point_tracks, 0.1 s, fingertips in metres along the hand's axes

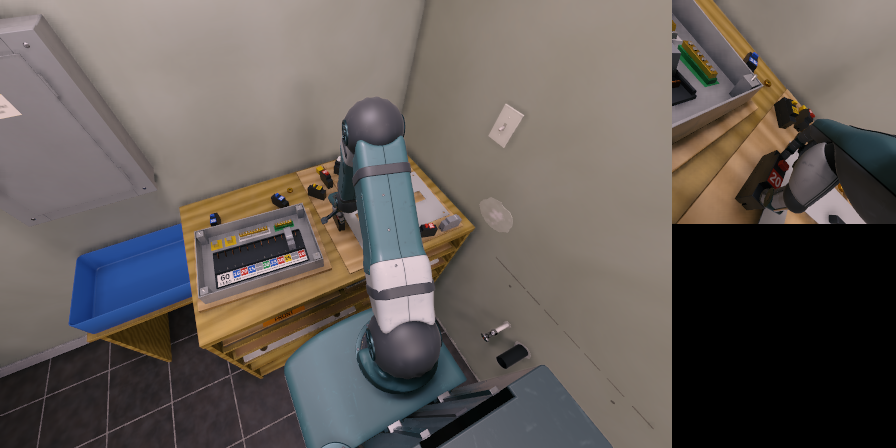R 10 -37 1018, 13 55 83, -35 -76 55, 31, tips 15 15 125, 15 79 125, 7 44 75. Base. Head -24 54. Camera 870, 0 -59 -81
0: (333.3, 193.0, 0.918)
1: (340.1, 218.3, 1.003)
2: (335.3, 208.3, 1.032)
3 thumb: (0.015, 0.015, 0.125)
4 index: (0.015, 0.079, 0.125)
5 middle: (0.007, 0.044, 0.075)
base: (0.000, 0.000, 0.000)
head: (-0.426, 0.941)

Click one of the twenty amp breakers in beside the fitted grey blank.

0: (333.3, 193.0, 0.918)
1: (339.7, 217.7, 1.005)
2: (335.6, 208.9, 1.030)
3 thumb: (0.015, 0.020, 0.125)
4 index: (0.015, 0.073, 0.125)
head: (-0.425, 0.940)
